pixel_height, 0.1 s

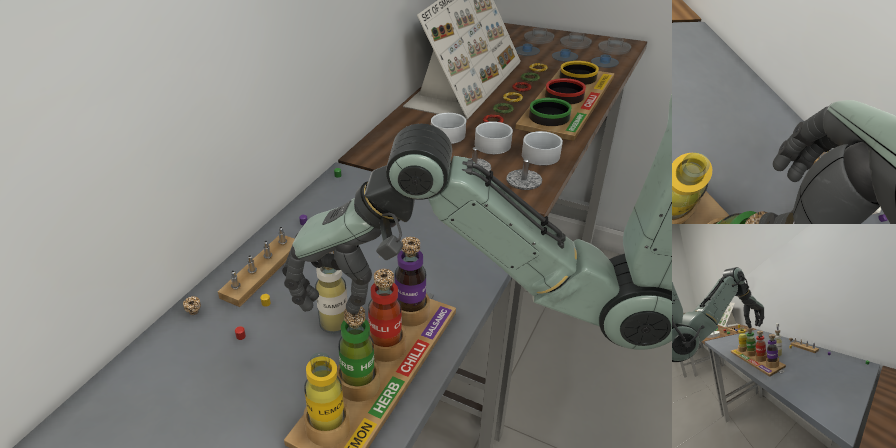R -46 623 670, 1 100 -1, -94 2 33, 45, tips 19 26 148, 31 90 150, 8 90 150, -13 48 79. Base. Camera 810, -4 59 81, 100 6 0

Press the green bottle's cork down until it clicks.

R327287208501504502517t503486502i500503500m500503500r500500500 B500500500
